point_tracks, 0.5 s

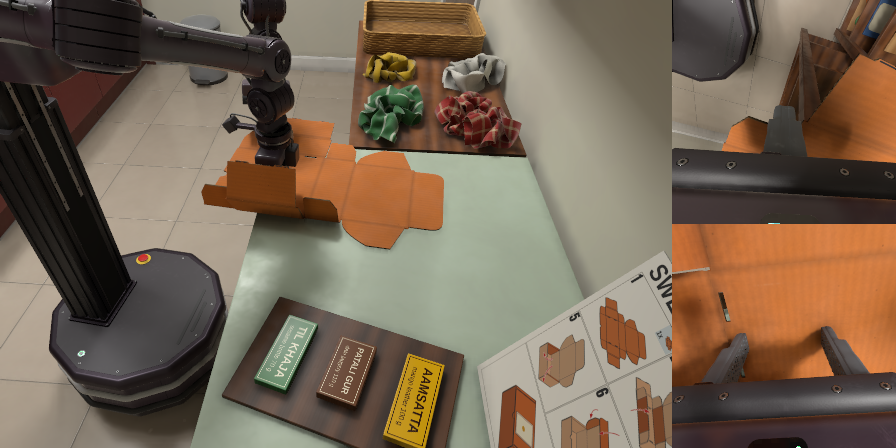R -120 -69 996, -2 74 68, 18 -66 73, 75. L -170 -229 1177, -5 85 52, 99 -2 14, 0. Base. Camera 641, 1 -74 -68
0: (273.3, 140.9, 0.915)
1: (271.0, 204.3, 0.962)
2: (283.4, 176.3, 1.031)
10: (265.2, 81.1, 1.115)
11: (270.3, 130.1, 1.178)
12: (262.1, 130.1, 1.176)
base: (0.000, 0.000, 0.000)

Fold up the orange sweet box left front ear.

0: (273.5, 145.6, 0.922)
1: (270.9, 208.4, 0.969)
2: (283.2, 180.3, 1.038)
10: (261.3, 71.0, 1.076)
11: (266.7, 122.5, 1.138)
12: (258.0, 122.4, 1.135)
